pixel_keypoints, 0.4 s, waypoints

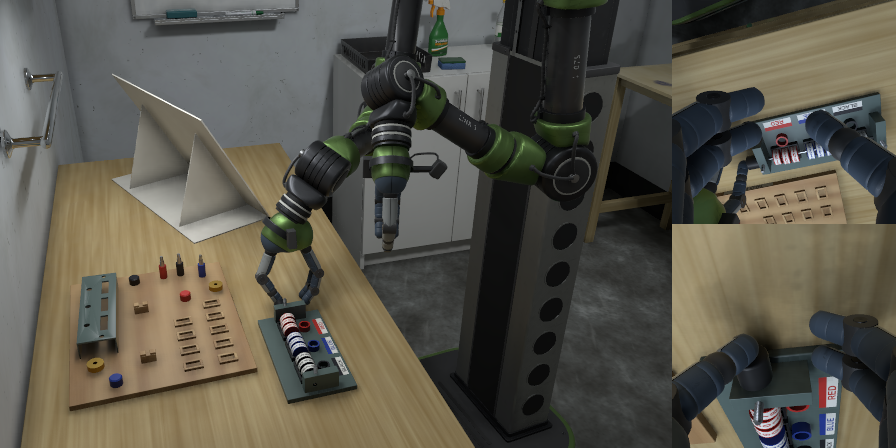R -79 127 1212, 5 96 29, 96 -13 26, 31, tips 0 -24 146, 12 23 147, -12 24 147. L 82 18 1080, -1 88 47, -4 47 -88, 25, tips 0 22 145, 12 -20 146, -12 -21 147. Base. Camera 710, 1 -88 -47

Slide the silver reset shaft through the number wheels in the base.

R450501500442600501467594500t500500500i500499500m500500499 L538409502525519507523501501t500498500i500502500m500503500 B500500500
